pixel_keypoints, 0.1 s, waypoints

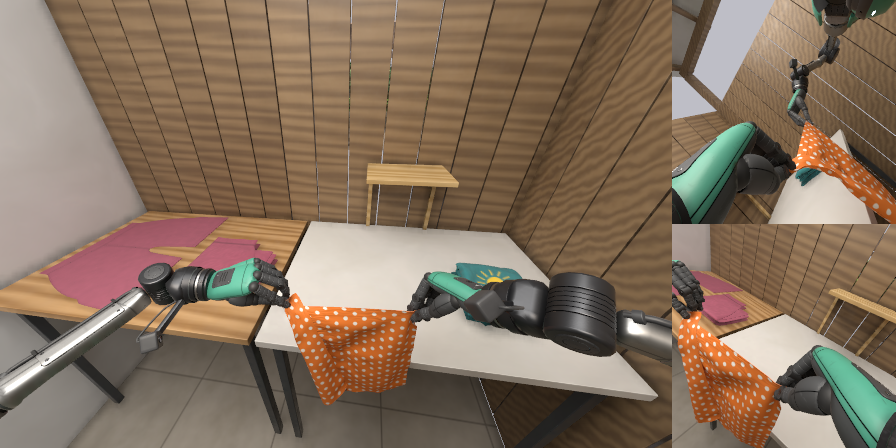R 148 170 412, -37 75 54, -19 -63 75, 0, tips 17 48 124, 23 55 127, 4 48 126, -13 47 122, -28 49 109. L -106 154 447, 74 47 49, -67 56 48, 0, tips 13 -49 122, 22 -51 126, 4 -46 124, -13 -47 122, -28 -49 109. Base. Camera 1391, -1 -86 -51

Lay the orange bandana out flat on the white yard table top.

R618597525579661527573640535t504537478i495471487m501487492r500501500l500500500 L393597533445631531452624526t507469481i496525487m501509495r500499500l500500500 B500500500
